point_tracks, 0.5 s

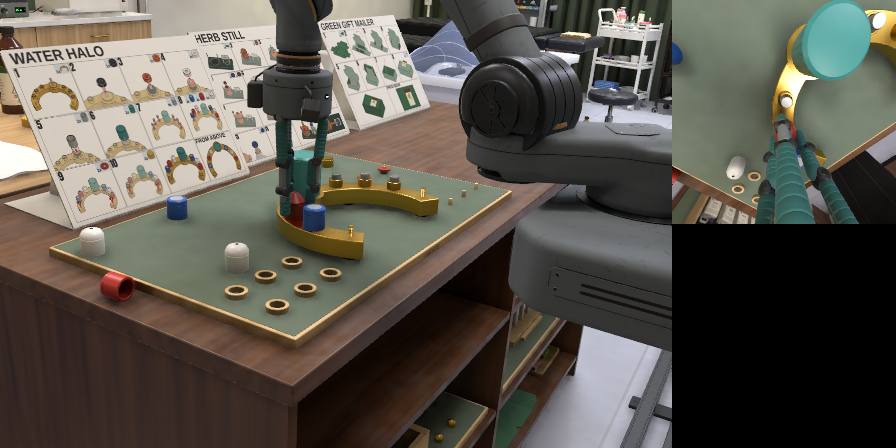R -63 -33 1092, -5 94 34, 54 -26 80, 31. Base. Camera 426, 4 -94 -35
0: (295.7, 123.9, 1.051)
1: (283.5, 205.7, 1.072)
2: (303.2, 197.6, 1.113)
base: (0.000, 0.000, 0.000)

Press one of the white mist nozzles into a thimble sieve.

0: (295.6, 121.4, 1.050)
1: (281.4, 204.2, 1.066)
2: (305.1, 194.6, 1.115)
